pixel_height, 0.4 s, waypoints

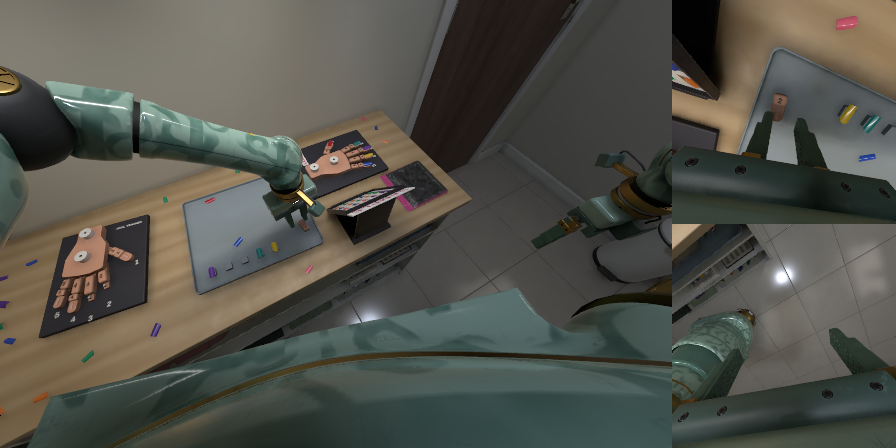R 476 417 206, 0 100 0, 98 0 21, 110. L -101 505 301, 0 100 0, -82 0 -57, 28. Base. Camera 549, 0 87 49, 100 0 0

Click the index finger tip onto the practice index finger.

R565236132 L298218041500502500500 B500500500
